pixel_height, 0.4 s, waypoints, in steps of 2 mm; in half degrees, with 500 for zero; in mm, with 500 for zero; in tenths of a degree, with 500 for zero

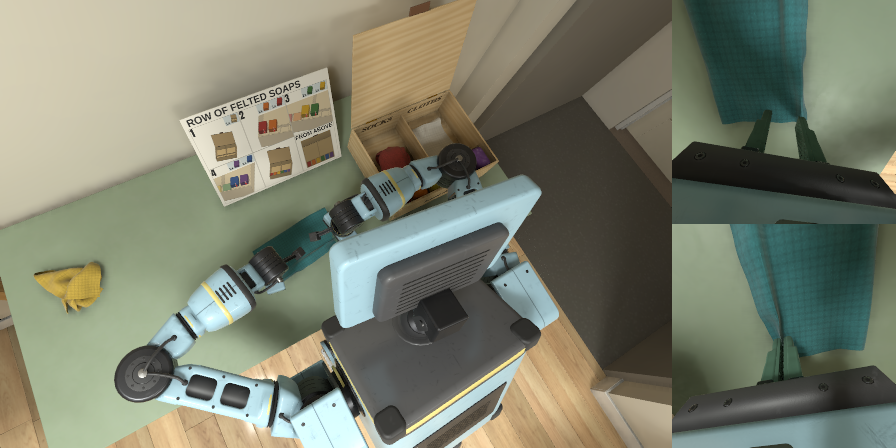R 108 1032 285, -2 100 3, -61 -3 79, 3. L -81 1010 157, -3 100 5, 33 6 -94, 34. Base. Camera 1868, 10 95 30, 99 -10 0

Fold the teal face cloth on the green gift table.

R336236418500500500533 L272274429500500500500 B500500500
